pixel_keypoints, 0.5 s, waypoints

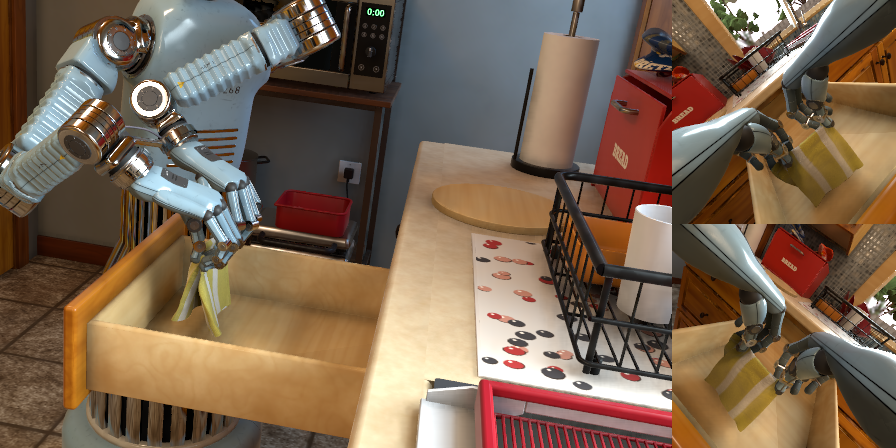R -196 48 1161, -12 92 38, 99 7 14, 0, tips 17 78 124, 26 91 127, 7 93 126, -11 90 122, -28 93 106. L -184 22 1244, -15 95 26, -91 -24 34, 0, tips 18 -82 122, 26 -95 129, 7 -95 127, -11 -90 123, -28 -93 107. Camera 1302, 11 -94 -32

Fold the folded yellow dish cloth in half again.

R373433499362546499375547499t502516494i496488495m499494498r500500500l500501500 L393410500380516500390521500t500489494i496518493m499508497r500500500l500499500
